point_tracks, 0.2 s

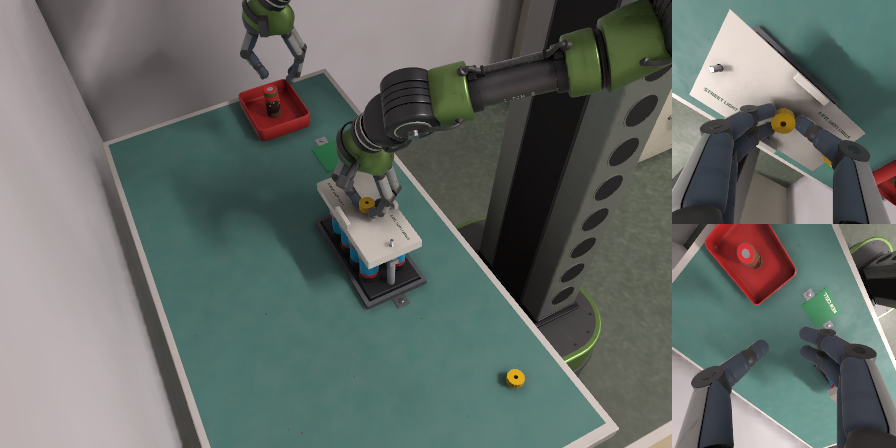R -110 -286 1108, 6 64 77, 99 5 -12, 34, tips 0 -26 145, 12 25 147, -12 25 147. L 50 -36 972, 7 65 76, -86 -34 37, 19, tips 0 19 145, 12 -17 147, -12 -16 147. Base. Camera 1557, -6 -64 -76
0: (266.7, 12.0, 1.016)
1: (262.1, 70.2, 1.111)
2: (290.2, 70.8, 1.105)
3: (0.000, -0.026, 0.145)
4: (0.012, 0.025, 0.147)
5: (-0.012, 0.025, 0.147)
10: (363.5, 146.5, 0.881)
11: (355.2, 197.0, 0.979)
12: (376.3, 204.9, 0.965)
13: (0.000, 0.019, 0.145)
14: (0.012, -0.017, 0.147)
15: (-0.012, -0.016, 0.147)
base: (0.000, 0.000, 0.000)

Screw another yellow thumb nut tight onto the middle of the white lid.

0: (266.6, 12.0, 1.016)
1: (262.1, 70.2, 1.111)
2: (290.1, 70.8, 1.105)
3: (0.000, -0.026, 0.146)
10: (363.1, 146.1, 0.882)
11: (361.6, 195.7, 0.981)
12: (368.9, 204.7, 0.967)
13: (0.000, 0.012, 0.142)
14: (0.012, -0.012, 0.145)
15: (-0.012, -0.012, 0.145)
